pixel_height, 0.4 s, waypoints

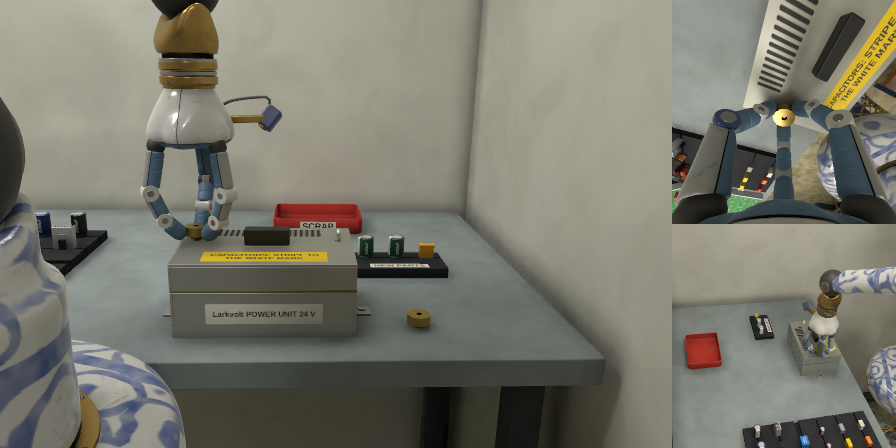R -153 173 623, 0 100 0, -8 0 -100, 22, tips 0 -19 148, 17 10 147, -16 9 148. Base. Camera 274, 0 26 96, 100 -2 0

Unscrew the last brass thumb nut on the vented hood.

R196224100500403500482t500515493i483490490m519490489 B500500500
